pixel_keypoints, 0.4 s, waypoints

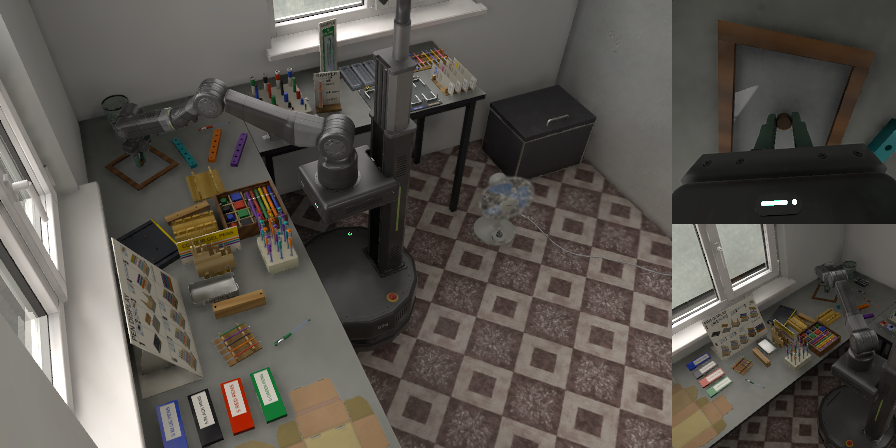R -752 -239 2306, -8 65 75, 42 -66 62, 22. Base. Camera 1514, -2 -69 -72

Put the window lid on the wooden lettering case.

R299362490302400493306395488 B500500500
